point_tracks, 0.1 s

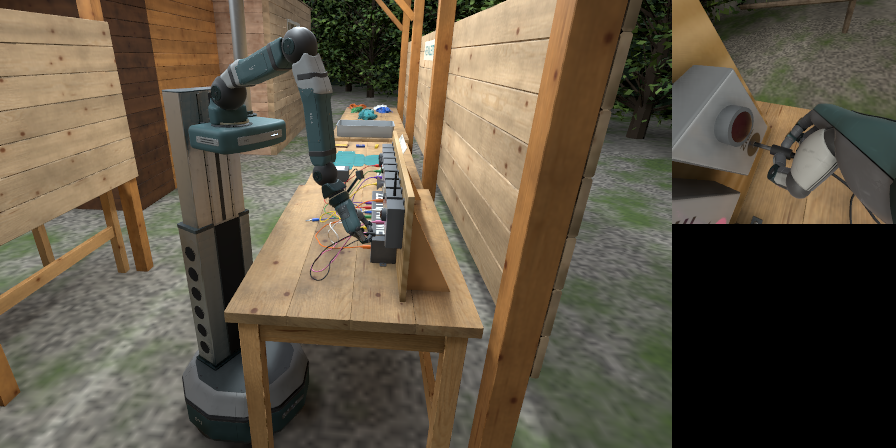R 108 38 1188, 68 54 50, -9 73 -67, 3, tips 19 34 107, 18 58 107, 6 45 63. Base. Camera 1509, 1 -92 -39
0: (344.3, 213.8, 1.129)
1: (370.7, 232.8, 1.196)
2: (370.5, 238.5, 1.181)
3: (0.019, 0.034, 0.107)
4: (0.018, 0.058, 0.107)
5: (0.006, 0.045, 0.063)
base: (0.000, 0.000, 0.000)

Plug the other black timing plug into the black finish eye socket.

0: (344.6, 213.1, 1.129)
1: (371.0, 232.6, 1.195)
2: (370.8, 237.6, 1.181)
3: (0.020, 0.038, 0.105)
4: (0.019, 0.052, 0.104)
